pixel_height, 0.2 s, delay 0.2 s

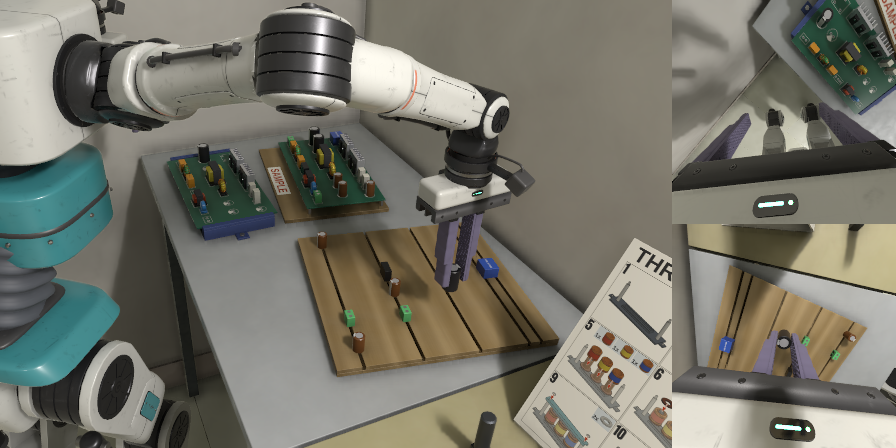R 192 542 717, 1 100 0, -89 0 -46, 24. L -434 466 1077, 0 100 0, 97 1 -23, 128. Base. Camera 643, 2 54 84, 100 -3 0

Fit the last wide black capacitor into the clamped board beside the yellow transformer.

R391235109500434501476 L103119176 B500500500
